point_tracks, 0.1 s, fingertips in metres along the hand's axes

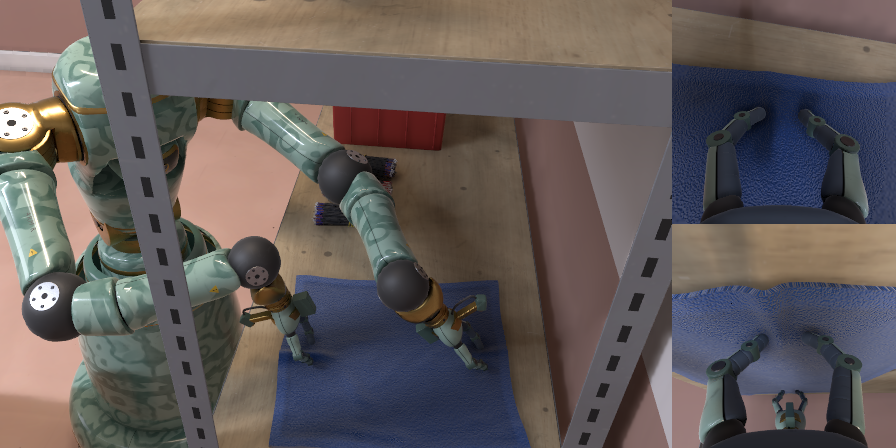R -38 178 918, 38 75 54, 5 -60 80, 26, tips 0 -18 96, 0 19 96. L 202 184 909, 67 61 42, -5 61 -79, 26, tips 0 17 97, 0 -20 97. Camera 1341, -1 -80 -61
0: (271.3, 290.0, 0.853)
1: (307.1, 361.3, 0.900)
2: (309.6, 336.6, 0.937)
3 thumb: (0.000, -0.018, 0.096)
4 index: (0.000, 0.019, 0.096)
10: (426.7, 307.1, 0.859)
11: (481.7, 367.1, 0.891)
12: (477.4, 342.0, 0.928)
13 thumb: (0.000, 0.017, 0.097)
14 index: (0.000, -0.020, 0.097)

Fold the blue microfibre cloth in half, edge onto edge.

0: (271.8, 291.2, 0.855)
1: (307.5, 357.4, 0.909)
2: (309.1, 342.4, 0.931)
3 thumb: (0.000, -0.014, 0.096)
4 index: (0.000, 0.016, 0.096)
10: (427.0, 308.4, 0.861)
11: (481.1, 365.9, 0.897)
12: (477.6, 345.5, 0.927)
13 thumb: (0.000, 0.011, 0.097)
14 index: (0.000, -0.018, 0.097)
